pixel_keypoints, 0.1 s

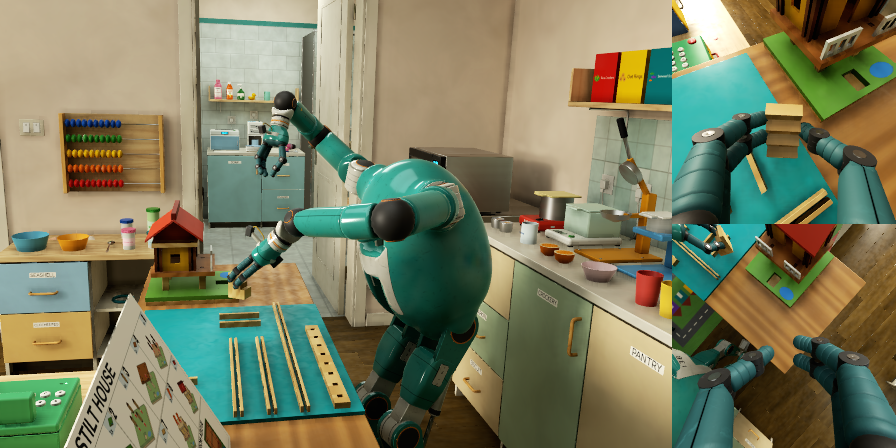R -216 -168 1927, -22 97 -11, -82 -12 55, 21, tips 0 -20 146, 12 18 146, -12 18 147. L -252 143 1580, -68 63 38, 35 -17 92, 30, tips 0 23 145, 12 -24 146, -12 -24 146. Base. Camera 578, 3 -98 -21

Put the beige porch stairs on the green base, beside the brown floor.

R441367500436421501428420499t500500500i500500500m500500500 L432512507404553500399558509t500479491i500519494m500519494 B500500500
